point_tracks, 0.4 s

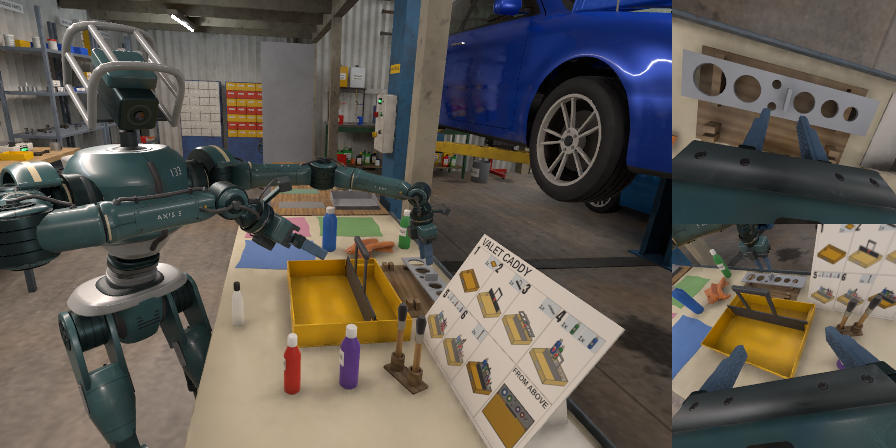R -67 44 873, 62 42 66, 61 27 -74, 110. L 280 105 1259, 18 92 35, 17 32 -93, 38. Base. Camera 588, 4 -95 -31
0: (262.3, 219.8, 0.794)
1: (287.7, 234.7, 0.921)
2: (321.4, 253.2, 0.825)
10: (421.4, 221.1, 1.218)
11: (429.0, 260.6, 1.232)
12: (421.9, 253.2, 1.286)
base: (0.000, 0.000, 0.000)

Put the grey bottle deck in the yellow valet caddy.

0: (262.4, 219.9, 0.794)
1: (287.7, 234.8, 0.921)
2: (321.5, 253.2, 0.825)
10: (424.4, 231.2, 1.229)
11: (431.1, 269.7, 1.247)
12: (425.4, 263.3, 1.292)
